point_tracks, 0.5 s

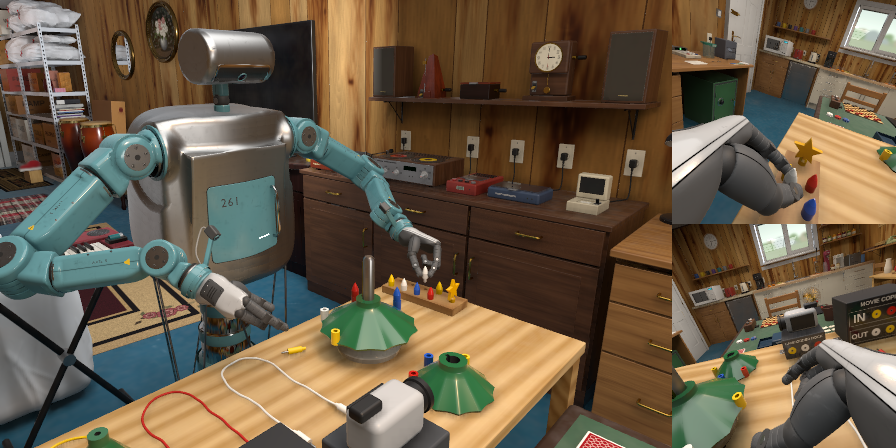R -111 165 883, 76 44 48, 40 26 -88, 44, tips 15 6 125, 15 87 126, 6 44 74. L 217 117 1192, -11 78 -61, -99 -3 13, 2, tips 15 -33 124, 16 -58 126, 6 -44 69. Base. Camera 1345, -2 -96 -29
0: (214.9, 289.9, 0.826)
1: (268.3, 307.7, 0.911)
2: (278.8, 322.7, 0.855)
3: (0.015, 0.006, 0.125)
4: (0.015, 0.087, 0.126)
5: (0.006, 0.044, 0.074)
10: (424.4, 231.9, 1.265)
11: (419.9, 271.0, 1.193)
12: (429.3, 271.4, 1.190)
13: (0.015, -0.033, 0.124)
14: (0.016, -0.058, 0.126)
15: (0.006, -0.044, 0.069)
base: (0.000, 0.000, 0.000)

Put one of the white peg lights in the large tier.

0: (214.9, 289.9, 0.825)
1: (268.3, 307.8, 0.911)
2: (278.7, 322.7, 0.855)
5: (0.006, 0.044, 0.075)
10: (407.5, 212.4, 1.186)
11: (400.8, 253.0, 1.115)
12: (409.8, 253.4, 1.112)
13: (0.017, -0.046, 0.120)
14: (0.018, -0.045, 0.121)
15: (0.006, -0.044, 0.063)
